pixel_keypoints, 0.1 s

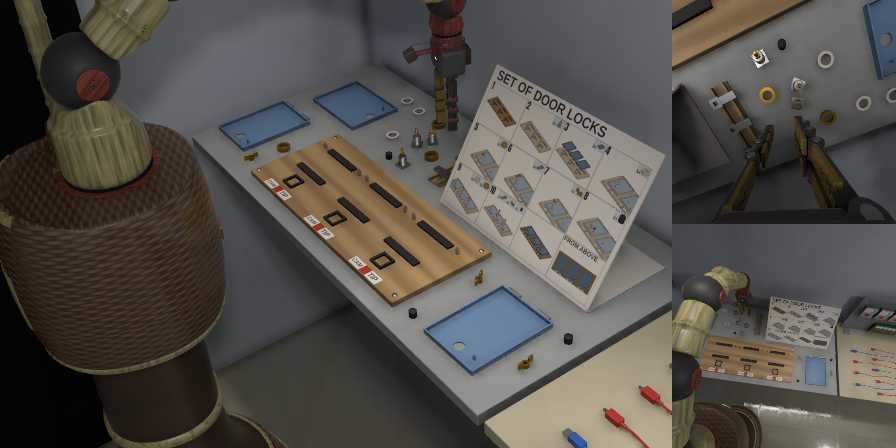R 248 -233 2018, 10 79 61, -20 -58 79, 32. Base. Camera 1959, -10 -79 -61

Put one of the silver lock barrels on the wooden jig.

R609266500
